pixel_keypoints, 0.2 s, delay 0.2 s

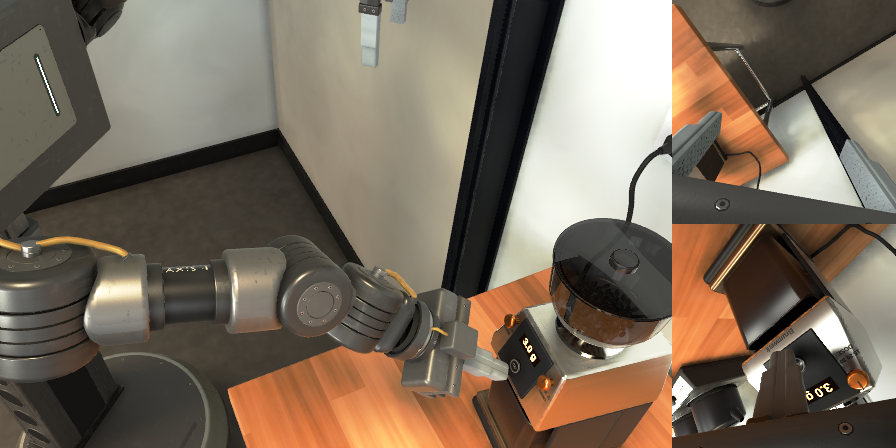R 189 173 749, 80 41 44, 21 -88 43, 0. L 65 -252 834, 0 70 71, 36 -67 65, 110. Camera 847, 0 -70 -71

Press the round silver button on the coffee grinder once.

R532638452609738439618649470 L550108497560182497529251497
